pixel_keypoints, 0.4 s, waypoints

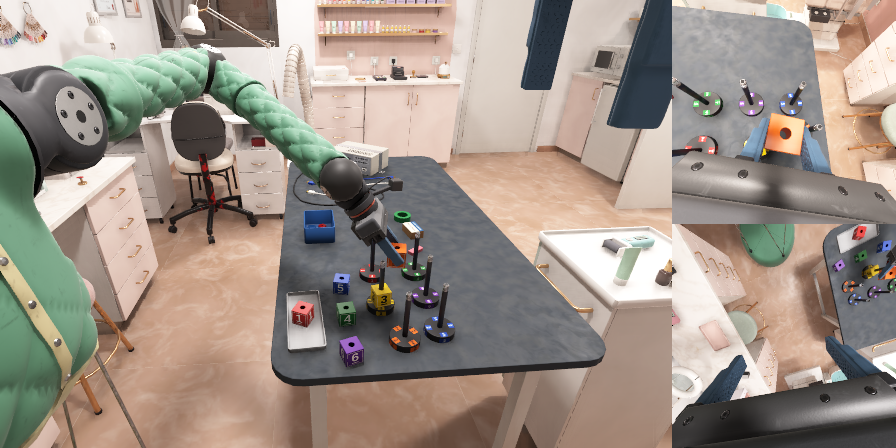R 149 -86 236, 0 88 47, 6 -47 88, 110. L 135 65 843, 60 75 29, -15 46 -87, 40. Camera 642, -1 -88 -47

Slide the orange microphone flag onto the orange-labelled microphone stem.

R813063502 L541511427574586437573567425
